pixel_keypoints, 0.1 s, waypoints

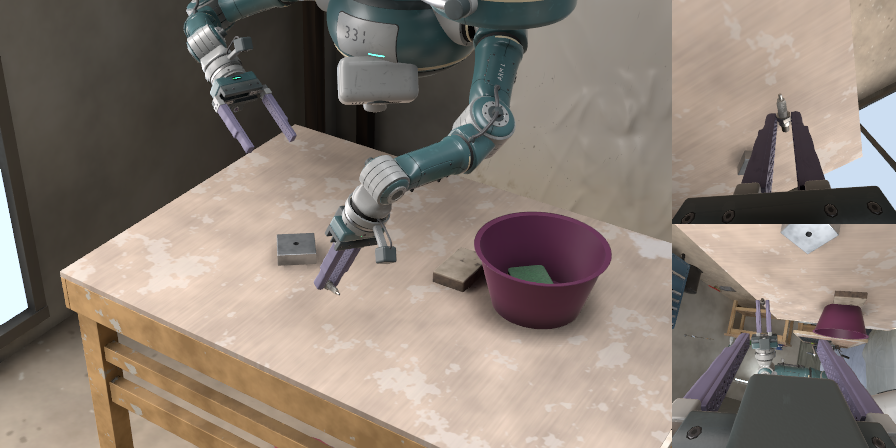R -117 -147 1848, 52 78 -35, 78 -26 57, 80. L -13 90 1704, -37 68 63, -80 11 -59, 16. Camera 1074, -1 -85 -53

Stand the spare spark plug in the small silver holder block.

R400306505409392506458365498 L519506507482579509492580503
